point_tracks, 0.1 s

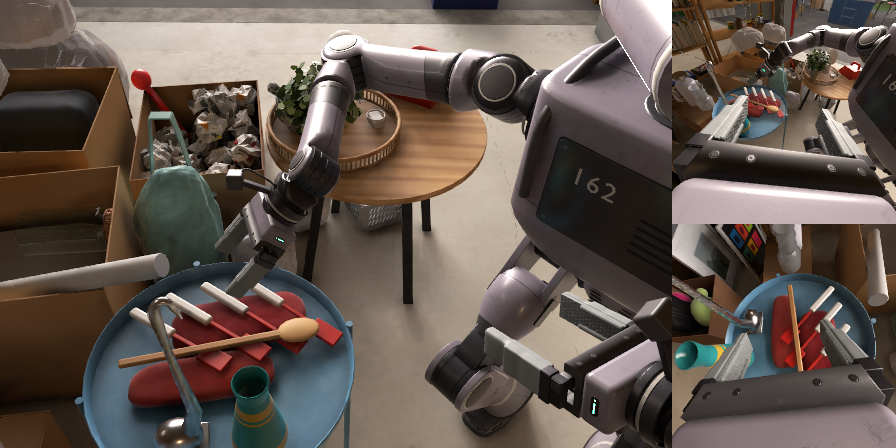R -166 68 998, -64 69 32, -29 -61 73, 94. L 198 102 625, -52 -33 79, 85 -28 44, 94. Camera 1499, 0 -71 -70
0: (276.7, 212.9, 0.959)
1: (236.5, 290.7, 0.956)
2: (224.3, 242.8, 1.040)
10: (644.5, 390.7, 0.530)
11: (574.4, 306.1, 0.650)
12: (492.3, 346.4, 0.599)

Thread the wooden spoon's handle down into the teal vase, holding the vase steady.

0: (287.2, 237.0, 0.998)
1: (249.1, 311.2, 1.002)
2: (237.5, 261.8, 1.083)
10: (644.5, 390.7, 0.530)
11: (574.5, 306.1, 0.650)
12: (492.4, 346.3, 0.600)
